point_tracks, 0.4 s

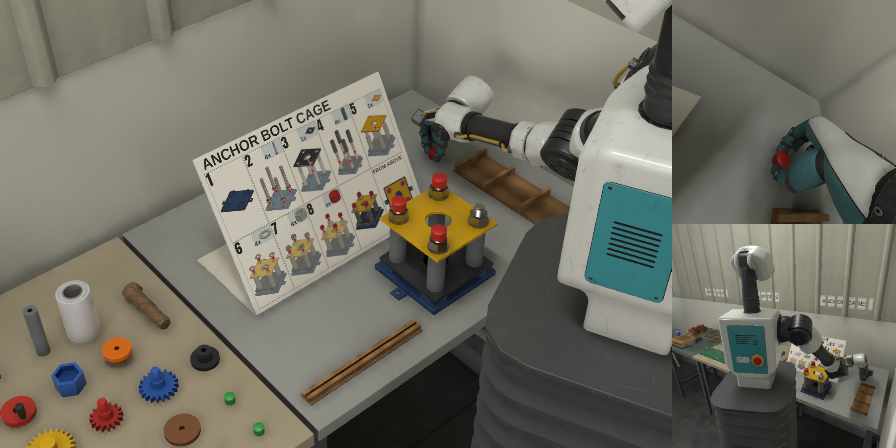R 210 -152 2019, 2 75 66, -38 -60 70, 19, tips 17 32 124, 22 67 126, 3 66 127, -10 41 66, -21 39 60. Base. Camera 1237, -2 -75 -66
0: (436.4, 104.5, 1.940)
1: (437.9, 156.6, 2.006)
2: (429.6, 146.5, 2.033)
3: (0.017, 0.032, 0.124)
4: (0.022, 0.067, 0.126)
5: (0.003, 0.066, 0.127)
6: (-0.010, 0.041, 0.066)
7: (-0.021, 0.039, 0.060)
base: (0.000, 0.000, 0.000)

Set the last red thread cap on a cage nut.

0: (436.5, 98.5, 1.927)
1: (436.7, 149.4, 1.997)
2: (431.1, 142.7, 2.015)
3: (0.012, 0.030, 0.126)
4: (0.020, 0.052, 0.123)
5: (0.005, 0.053, 0.121)
7: (-0.021, 0.039, 0.059)
